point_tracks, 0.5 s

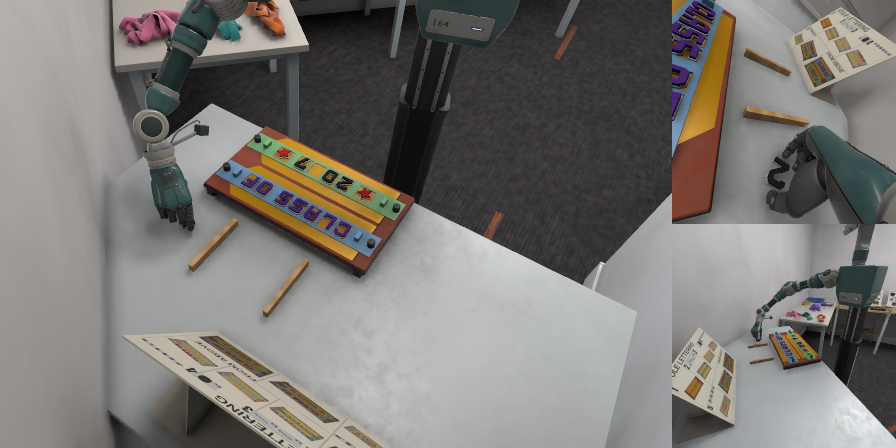R -351 -18 1126, -7 60 79, 41 74 -53, 33, tips 15 14 125, 15 80 125, 6 44 74, -10 40 66, -21 39 59. Base. Camera 886, 6 -60 -79
0: (175.5, 180.9, 1.031)
1: (182.7, 207.2, 1.140)
2: (188.3, 223.7, 1.112)
3: (0.015, 0.014, 0.125)
4: (0.015, 0.080, 0.125)
5: (0.006, 0.044, 0.074)
6: (-0.010, 0.040, 0.066)
7: (-0.021, 0.039, 0.059)
base: (0.000, 0.000, 0.000)

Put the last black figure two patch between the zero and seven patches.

0: (175.5, 181.0, 1.032)
1: (183.2, 209.0, 1.138)
2: (187.6, 221.9, 1.116)
3: (0.015, 0.023, 0.124)
4: (0.015, 0.070, 0.124)
5: (0.006, 0.043, 0.073)
6: (-0.010, 0.041, 0.065)
7: (-0.021, 0.040, 0.059)
